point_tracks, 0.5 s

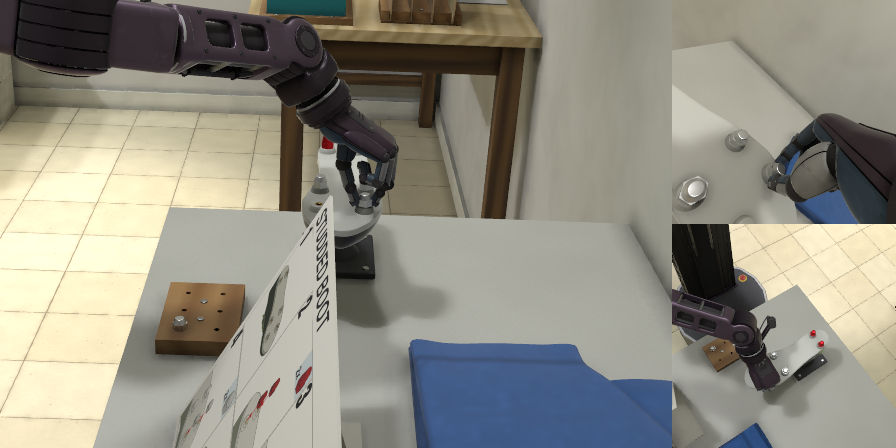R 34 -32 1315, -5 90 43, 100 4 2, 3, tips 11 28 105, 14 50 106, 6 37 59, -8 34 53, -18 33 48. Base. Camera 1499, 4 -90 -43
0: (370.4, 98.5, 1.263)
1: (354.4, 195.2, 1.315)
2: (374.2, 196.0, 1.315)
3: (0.011, 0.028, 0.105)
4: (0.014, 0.050, 0.106)
5: (0.006, 0.037, 0.059)
6: (-0.008, 0.034, 0.053)
7: (-0.018, 0.033, 0.048)
base: (0.000, 0.000, 0.000)

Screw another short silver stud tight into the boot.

0: (370.1, 98.3, 1.264)
1: (351.0, 194.8, 1.315)
2: (377.0, 195.9, 1.315)
3: (0.012, 0.023, 0.105)
4: (0.014, 0.055, 0.106)
6: (-0.008, 0.034, 0.054)
